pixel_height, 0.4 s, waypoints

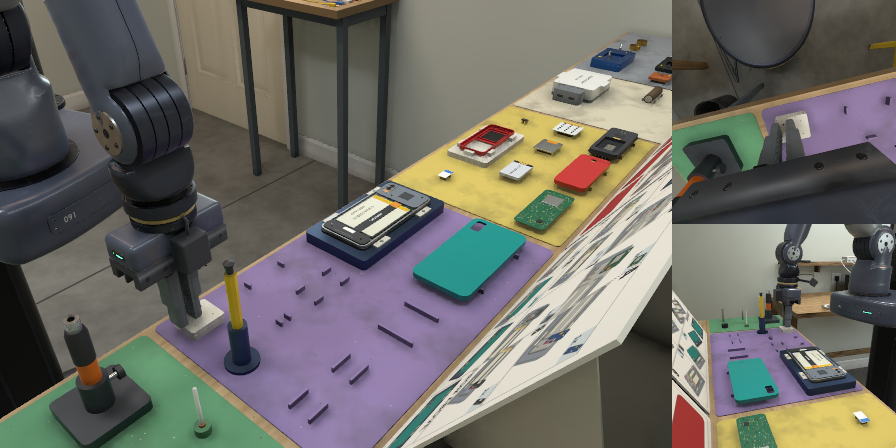R -170 425 474, 1 100 -1, 62 0 79, 9. Base. Camera 449, -1 55 83, 100 1 0

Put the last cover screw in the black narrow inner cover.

R185309024500500499498 B500500500
